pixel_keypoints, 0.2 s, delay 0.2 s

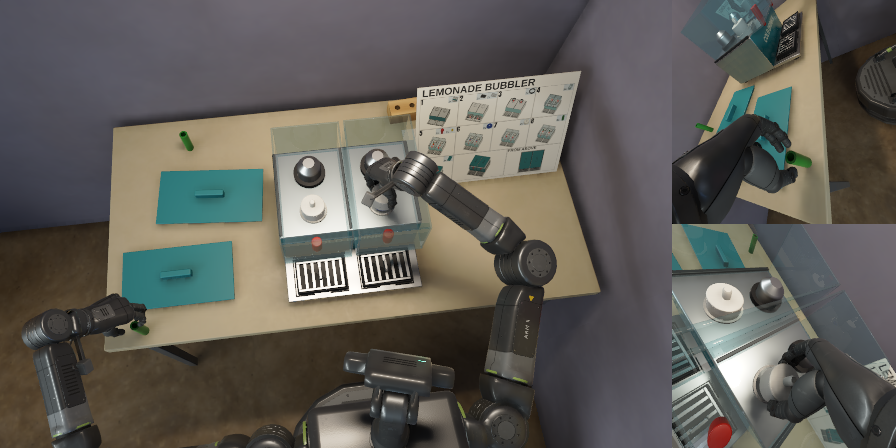R 112 -70 1243, 11 49 86, -52 -71 47, 51, tips 15 12 124, 24 78 125, 6 79 125, -10 42 56, -22 42 51. L -492 243 1238, -5 40 92, -80 54 -27, 30, tips 15 -25 125, 24 -70 125, 7 -70 125, -10 -40 66, -22 -39 60. Base. Camera 1343, 1 -36 -93

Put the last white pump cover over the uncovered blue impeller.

R540410516552468513538446510t500513499i499493499m500493499r500500500l500500500 L277632500284660499305640501t500500500i500500500m500500500r500500500l500500500 B500500500
